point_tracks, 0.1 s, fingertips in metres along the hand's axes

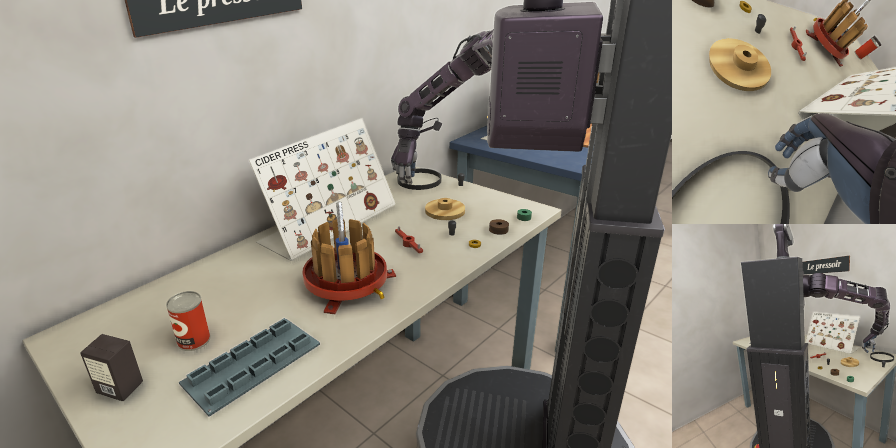R 224 -141 1581, 20 74 65, -45 65 -61, 20, tips 13 25 104, 20 58 105, 5 57 105, -8 33 55, -18 33 49. Base. Camera 670, -8 -88 -47
0: (405.0, 142.6, 1.503)
1: (411.8, 172.0, 1.593)
2: (406.9, 180.1, 1.569)
3 thumb: (0.013, 0.025, 0.104)
4 index: (0.020, 0.058, 0.105)
5 middle: (0.005, 0.057, 0.105)
6 ring: (-0.008, 0.033, 0.055)
7 little: (-0.018, 0.033, 0.049)
base: (0.000, 0.000, 0.000)

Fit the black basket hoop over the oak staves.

0: (405.4, 146.2, 1.508)
1: (412.4, 174.9, 1.599)
2: (407.2, 183.7, 1.572)
3 thumb: (0.013, 0.021, 0.104)
4 index: (0.020, 0.057, 0.105)
6 ring: (-0.008, 0.034, 0.056)
7 little: (-0.018, 0.033, 0.050)
